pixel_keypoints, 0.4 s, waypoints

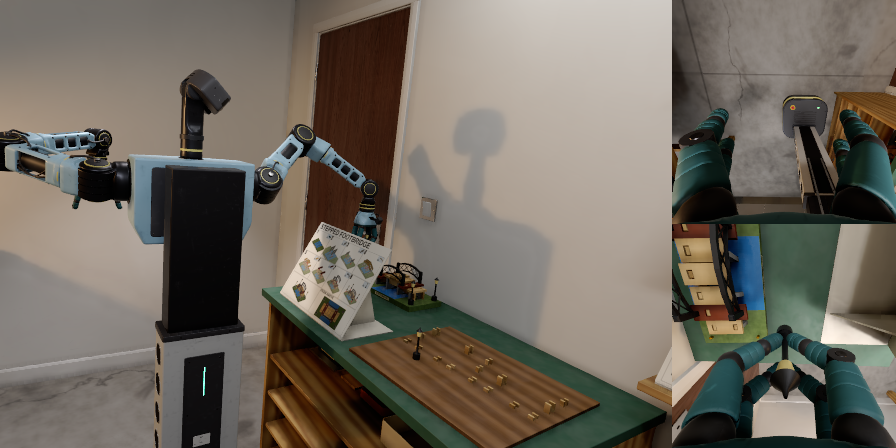R 102 84 1732, -9 98 17, -83 2 -56, 2, tips 19 -8 131, 19 10 131, -19 5 131, -19 -6 130. L -809 -66 1555, -9 98 18, 85 -2 52, 112, tips 19 66 131, 19 -66 131, -19 -66 131, -19 66 131. Base. Camera 567, 9 -98 -18

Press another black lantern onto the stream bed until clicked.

R529507544527550543525552545t500510496i500483492m500484492r500515492 L262417500 B500500500
